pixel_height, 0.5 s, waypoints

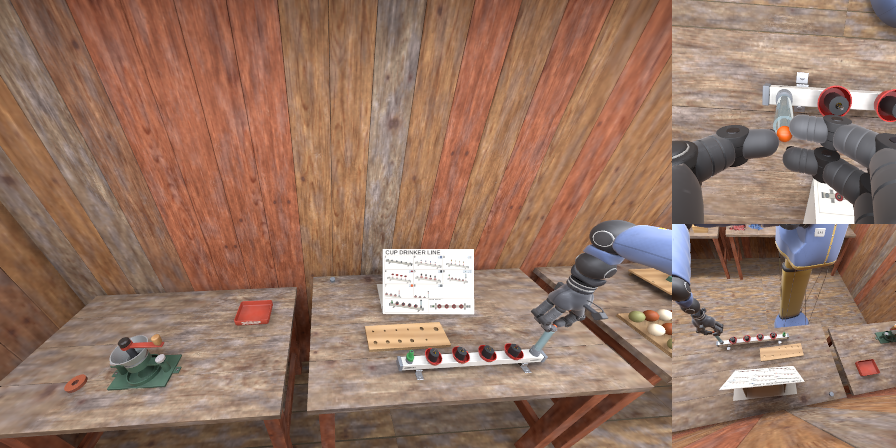R 728 682 490, 0 100 -1, -100 0 -5, 5, tips 0 -16 158, 15 14 160, -15 10 159. Base. Camera 882, 0 49 87, 100 1 0

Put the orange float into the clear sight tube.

R550326192500500500499t500500500i500499500m500501500 B500500500
